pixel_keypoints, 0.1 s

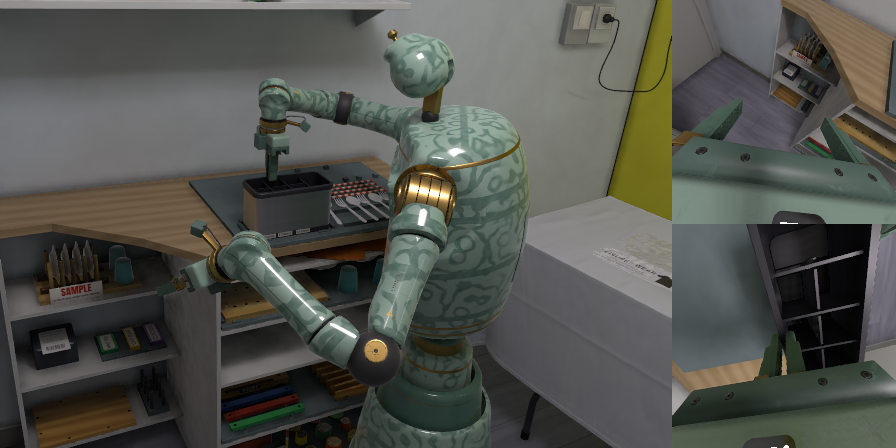R -170 -129 1768, -8 90 42, 47 40 -79, 8. L -301 111 1355, -68 26 69, 62 -30 73, 110. Base. Camera 782, 7 -91 -42

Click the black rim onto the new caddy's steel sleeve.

R436361501434425499436428502 L384562500 B500500500
